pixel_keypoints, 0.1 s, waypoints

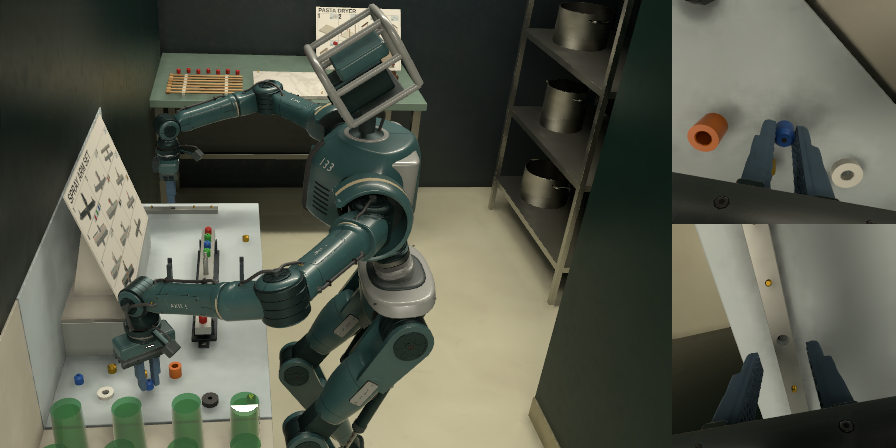R -471 -84 2053, -5 86 50, 13 50 -85, 40. L -376 315 1438, -5 86 50, -80 27 -54, 16. Base. Camera 1043, 6 -86 -50

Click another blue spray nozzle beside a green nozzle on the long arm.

R333398500337448500335462500 L319608517319682520328676514 B499500500
